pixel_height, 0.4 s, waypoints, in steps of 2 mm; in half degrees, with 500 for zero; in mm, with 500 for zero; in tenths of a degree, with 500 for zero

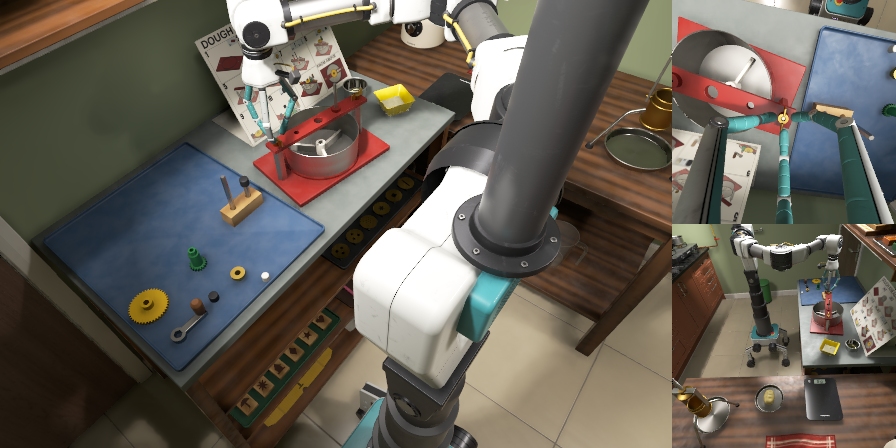R -176 675 824, 0 100 0, -86 0 -51, 24, tips 0 -19 199, 16 9 199, -15 9 199. Base. Camera 1677, -4 78 63, 100 5 0

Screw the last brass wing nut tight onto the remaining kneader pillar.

R273133501500493500499t500500500i499499500m500501500 B500500500
